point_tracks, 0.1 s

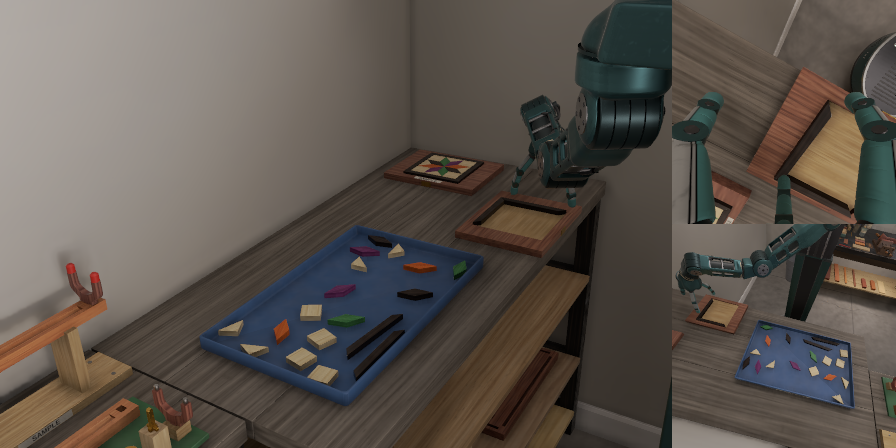R 526 -90 1820, 14 84 53, -59 50 -64, 148, tips 0 -84 153, 73 42 152, -73 42 152. Base. Camera 791, -5 -90 -43
0: (549.1, 142.8, 1.756)
1: (561.8, 171.1, 1.873)
2: (534.2, 202.8, 1.766)
3: (0.000, -0.084, 0.153)
4: (0.073, 0.042, 0.152)
5: (-0.073, 0.042, 0.152)
base: (0.000, 0.000, 0.000)

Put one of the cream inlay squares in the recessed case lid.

0: (548.3, 140.0, 1.762)
1: (567.4, 155.3, 1.880)
2: (537.8, 199.1, 1.804)
3: (0.000, -0.085, 0.152)
